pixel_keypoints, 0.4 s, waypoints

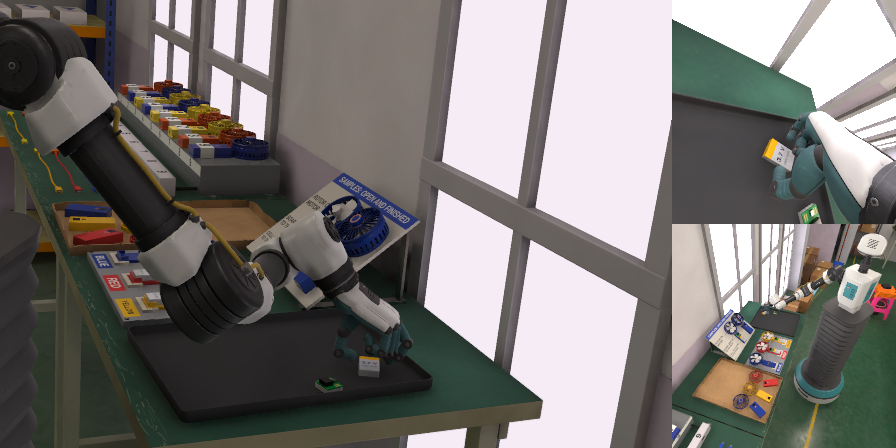R 52 217 1526, -9 96 28, 99 10 -2, 26, tips 16 18 107, 16 76 108, 7 43 74, -10 40 66, -21 39 60. Base. Camera 645, 9 -96 -28

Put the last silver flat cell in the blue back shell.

R538614503515719503547723503t500499500i500500500m500500500r500500500l500500500
